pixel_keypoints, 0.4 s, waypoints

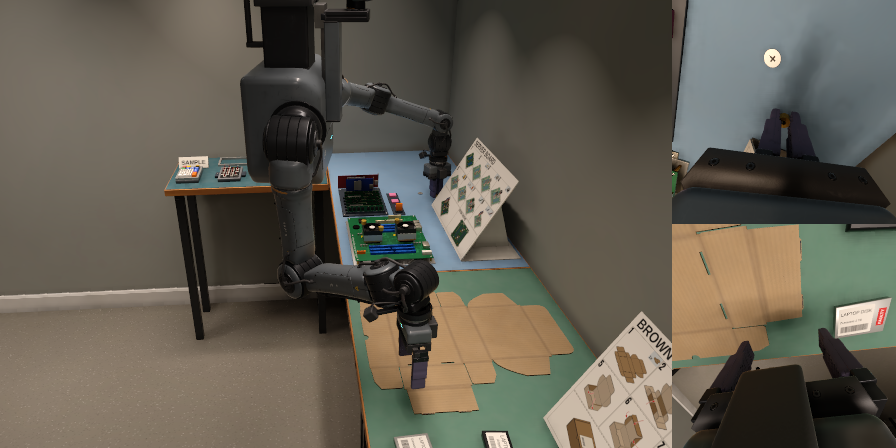R 159 299 1186, 2 90 44, 13 44 -89, 94. L 386 -118 2185, 1 90 45, 93 -17 32, 14. Base. Camera 897, -1 -90 -45

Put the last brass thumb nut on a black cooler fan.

R577640500567684501580737501 L590402474590445475586448474 B500500500
